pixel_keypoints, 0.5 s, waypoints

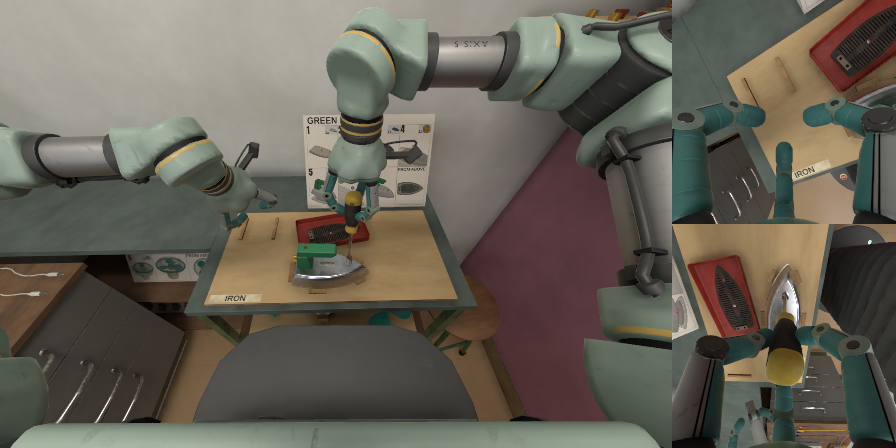R 33 -31 440, -1 66 75, -45 66 -60, 25, tips 0 -19 145, 19 11 145, -19 10 146. L -198 -41 526, 2 22 97, 100 -3 -1, 40, tips 0 28 132, 24 -14 133, -24 -14 133. Base. Camera 561, 0 -67 -75

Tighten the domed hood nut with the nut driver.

R523398506525477477511478536t502518491i463485473m536486475 L390444501427472500405473500t500500501i500500500m500500500 B500500500
